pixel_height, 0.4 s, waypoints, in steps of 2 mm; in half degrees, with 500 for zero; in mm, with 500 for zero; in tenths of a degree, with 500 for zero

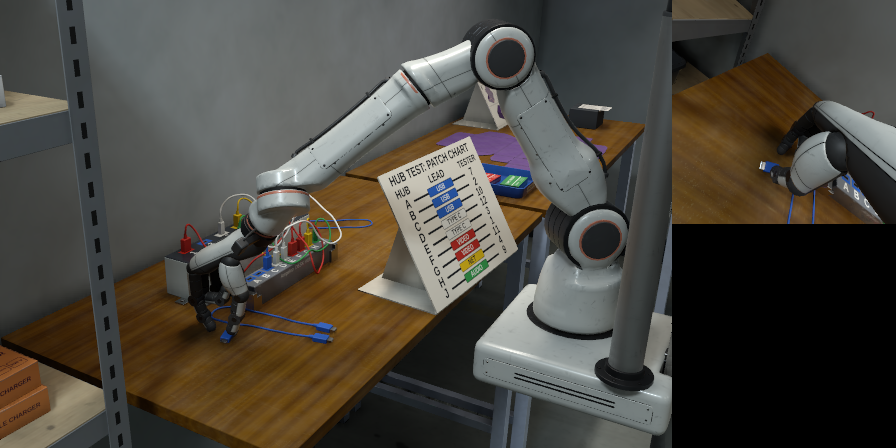R -206 653 1202, 3 100 -2, -89 4 45, 10, tips 21 44 176, 26 88 178, 5 62 106, -14 57 94, -30 56 85. Base. Camera 1560, 0 36 93, 100 -1 0

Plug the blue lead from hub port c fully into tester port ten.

R225324452500500500503t500497501i502501500m497500500r500500500l501500499
